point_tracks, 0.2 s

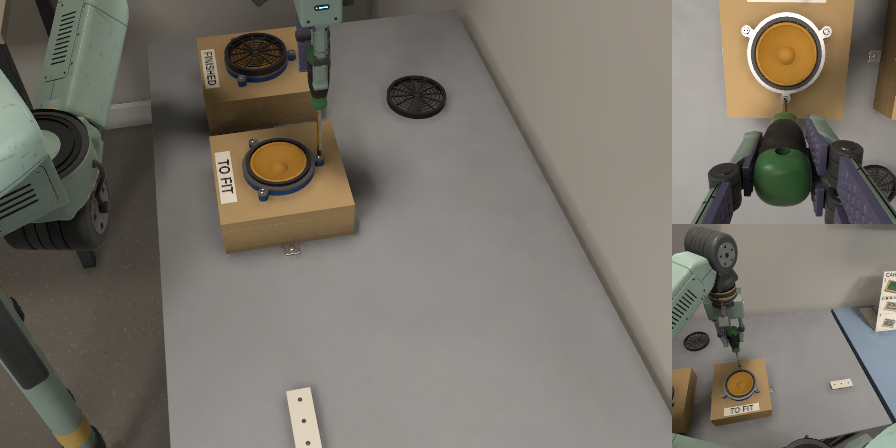R -26 -214 981, 0 64 76, -20 -75 63, 31. Base. Camera 873, 0 -64 -77
0: (314.3, -12.3, 0.889)
1: (319.7, 78.1, 0.965)
2: (312.6, 55.1, 0.997)
base: (0.000, 0.000, 0.000)

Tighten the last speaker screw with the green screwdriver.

0: (314.8, -10.9, 0.891)
1: (318.8, 76.3, 0.970)
2: (314.3, 59.1, 0.994)
